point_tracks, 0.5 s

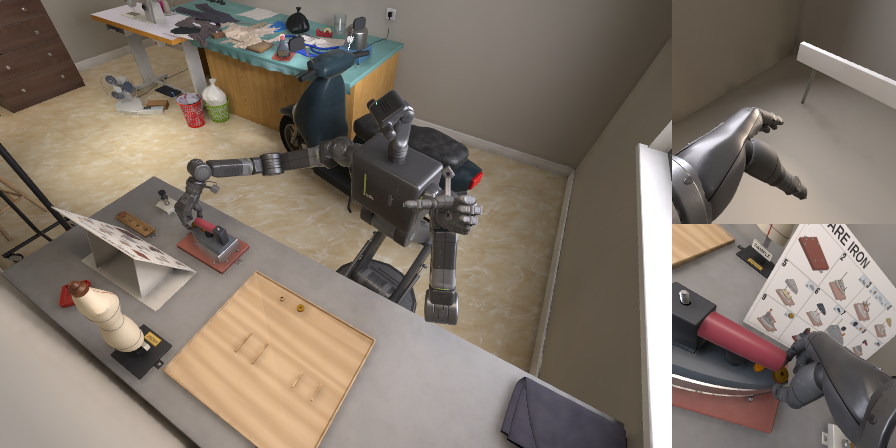R -557 -1 1306, -1 67 75, -59 60 -54, 17, tips 12 24 124, 18 68 125, 7 45 70, -10 42 62, -21 41 56. L 183 -37 616, -79 -2 -62, -62 -2 79, 96, tips 15 12 123, 21 -106 124, 4 -106 125, -13 -107 122, -28 -104 102. Base. Camera 1088, 3 -67 -74
0: (183.8, 201.0, 1.216)
1: (197.6, 219.9, 1.316)
2: (189.8, 225.6, 1.296)
3: (0.012, 0.024, 0.124)
4: (0.018, 0.068, 0.125)
5: (0.007, 0.045, 0.070)
6: (-0.010, 0.042, 0.062)
7: (-0.021, 0.041, 0.056)
10: (468.2, 206.1, 0.690)
11: (408.7, 203.7, 0.662)
12: (461.9, 202.2, 0.570)
13: (0.015, 0.012, 0.123)
14: (0.021, -0.106, 0.124)
15: (0.004, -0.106, 0.125)
16: (-0.013, -0.107, 0.122)
17: (-0.028, -0.104, 0.102)
base: (0.000, 0.000, 0.000)

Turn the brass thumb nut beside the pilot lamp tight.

0: (183.7, 201.0, 1.216)
1: (195.8, 221.2, 1.311)
2: (191.6, 224.3, 1.300)
3: (0.007, 0.043, 0.123)
4: (0.025, 0.049, 0.122)
5: (0.007, 0.045, 0.069)
6: (-0.010, 0.042, 0.061)
10: (468.1, 206.1, 0.690)
11: (408.6, 203.7, 0.662)
12: (461.9, 202.2, 0.570)
